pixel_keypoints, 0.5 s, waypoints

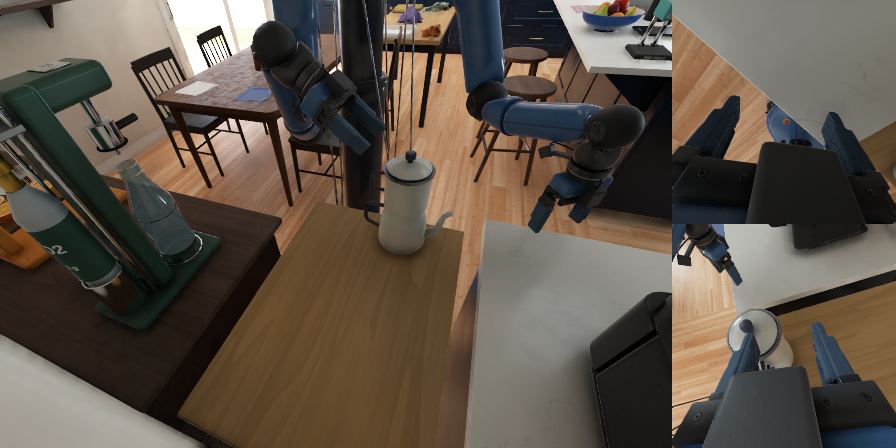R 60 -159 545, 74 66 11, -48 64 -60, 60. L 494 -8 676, 7 71 70, -97 21 -11, 94. Base. Camera 582, -7 -71 -70

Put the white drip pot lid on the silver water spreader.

R481298496540354498521385497 L744428500 B500500500
